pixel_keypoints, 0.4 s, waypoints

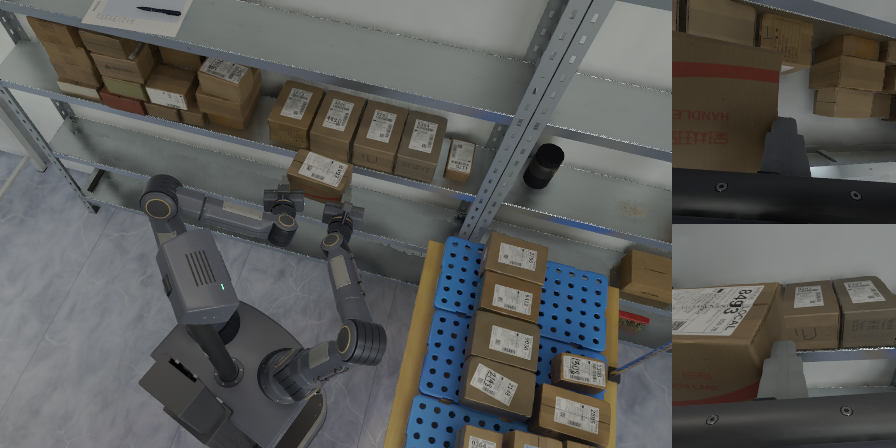R 35 -93 1568, 16 -72 68, 98 19 -2, 0. L -150 -128 1579, -4 -66 75, -100 1 -4, 0. Base. Camera 2583, 2 -48 -87

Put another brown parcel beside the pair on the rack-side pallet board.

R502494499503449499512451499 L448473498446435499456435498 B510499485
